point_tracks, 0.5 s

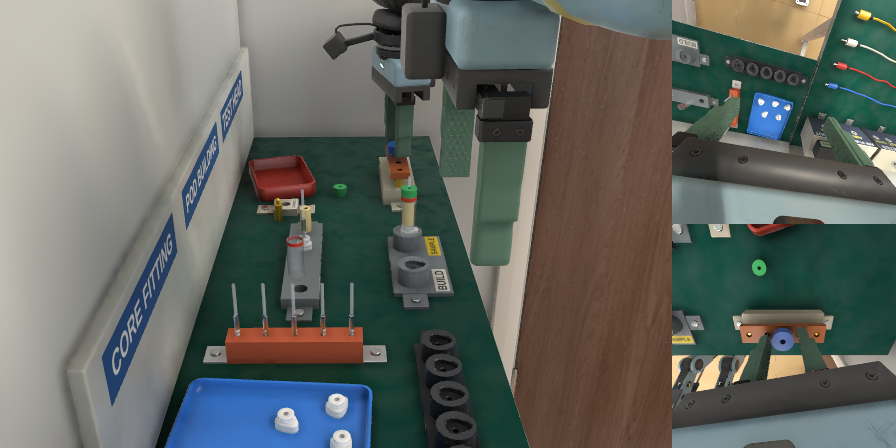R 84 -112 956, 1 89 46, -22 -44 87, 36. L 83 -17 431, 1 89 46, 1 46 -89, 110. Base. Camera 1206, -1 -89 -46
0: (399.4, 53.0, 0.901)
1: (402.8, 148.0, 0.931)
2: (390.8, 134.1, 0.980)
10: (487.4, -7.8, 0.376)
11: (491.8, 246.4, 0.373)
12: (453.3, 155.5, 0.488)
base: (0.000, 0.000, 0.000)

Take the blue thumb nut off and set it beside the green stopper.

0: (399.6, 53.6, 0.900)
1: (381.7, 146.2, 0.940)
2: (411.4, 136.9, 0.971)
10: (487.3, -7.4, 0.376)
11: (491.9, 246.7, 0.373)
12: (453.3, 155.8, 0.489)
